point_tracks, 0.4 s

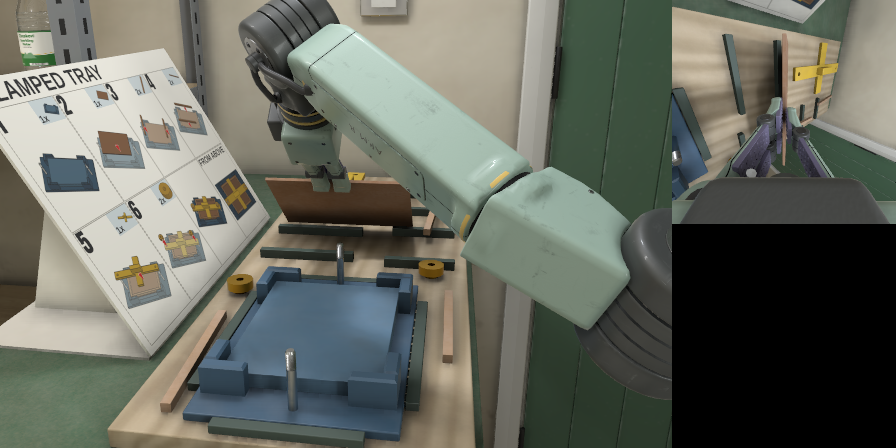R -5 -58 767, 14 43 89, 11 -90 42, 3. Base. Camera 326, -2 -94 -33
0: (314.1, 118.3, 0.660)
1: (329.4, 183.8, 0.762)
2: (331.6, 167.1, 0.772)
base: (0.000, 0.000, 0.000)

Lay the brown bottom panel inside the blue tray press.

0: (334.0, 63.8, 0.620)
1: (335.2, 147.7, 0.717)
2: (333.8, 133.9, 0.728)
